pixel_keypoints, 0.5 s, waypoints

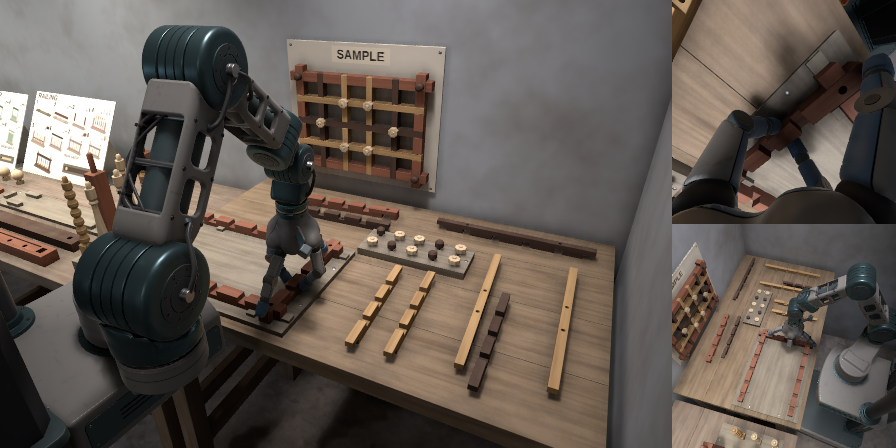R -82 114 985, 0 85 52, -89 -24 40, 18, tips 0 -18 156, 120 0 142, 0 19 157, -115 0 145. Base. Camera 1410, -3 -87 -48

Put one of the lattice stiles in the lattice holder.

R456508500468587499450578501t500498500i501500499m500503500r498500499 B500500500
